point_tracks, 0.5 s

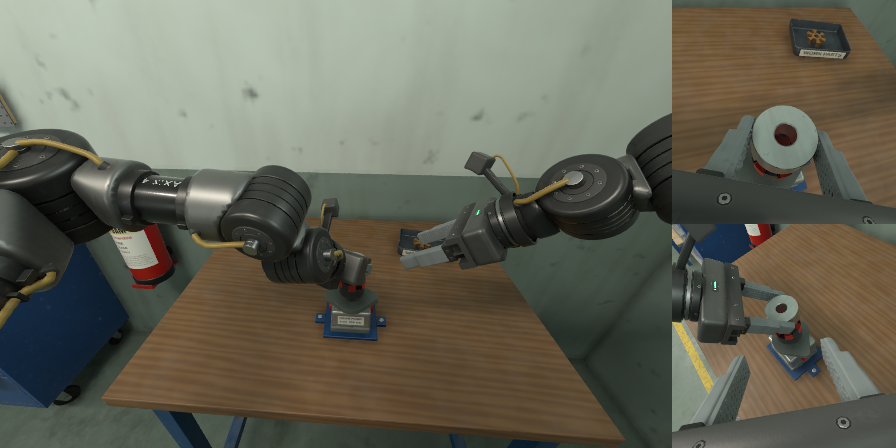R 134 40 426, -64 32 70, 56 -43 71, 68. L 33 80 527, 39 19 90, 87 26 -43, 55. Base. Camera 518, 0 -85 -52
0: (496.6, 224.0, 0.342)
1: (407.7, 262.1, 0.395)
2: (426.1, 234.9, 0.457)
10: (326.7, 258.9, 0.419)
11: (368.8, 268.8, 0.511)
12: (335.5, 256.8, 0.543)
base: (0.000, 0.000, 0.000)

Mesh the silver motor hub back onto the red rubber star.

0: (497.5, 223.8, 0.341)
1: (408.3, 262.0, 0.394)
2: (426.7, 234.8, 0.456)
10: (326.8, 267.3, 0.428)
11: (365.9, 274.5, 0.522)
12: (337.6, 264.0, 0.550)
